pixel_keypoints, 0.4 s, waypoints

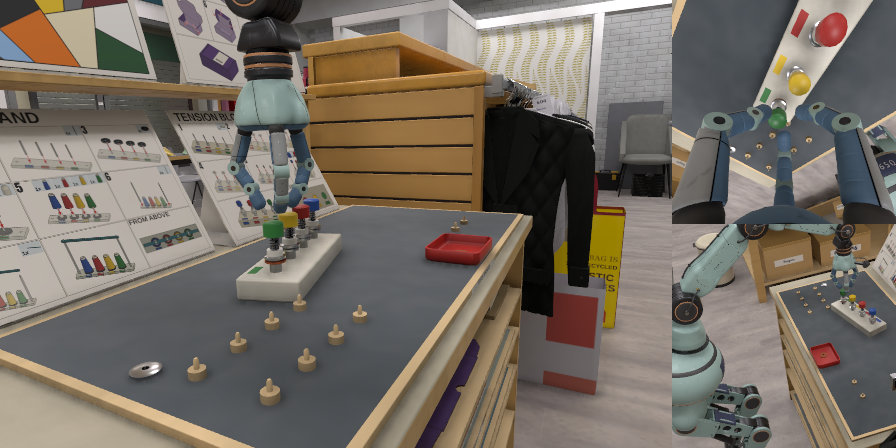R -77 -32 591, 4 98 22, 97 2 -26, 32, tips 0 -24 146, 21 12 146, -20 12 146. Base. Camera 221, -4 -98 -21

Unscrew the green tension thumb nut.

R428322469417467466453467472t500501501i500500500m500500500 B500500500
